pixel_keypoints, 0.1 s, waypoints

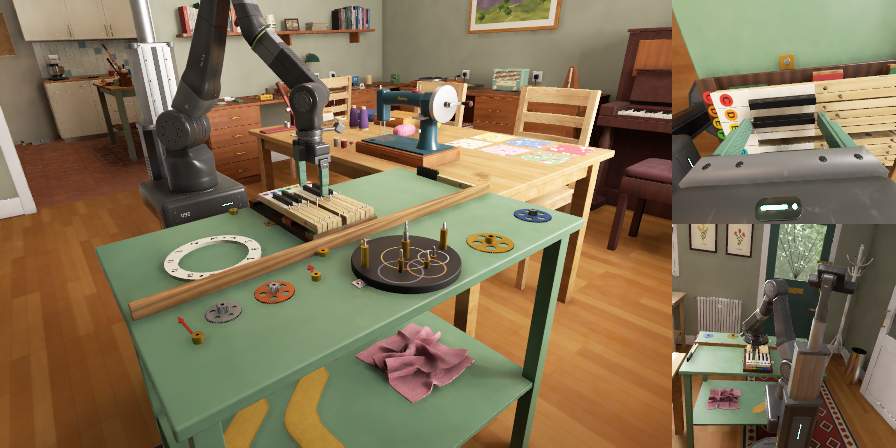R -61 -101 1114, 4 92 39, 58 30 -76, 95. Base. Camera 410, -4 -92 -39

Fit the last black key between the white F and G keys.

R473370496465429497488444496 B500500500
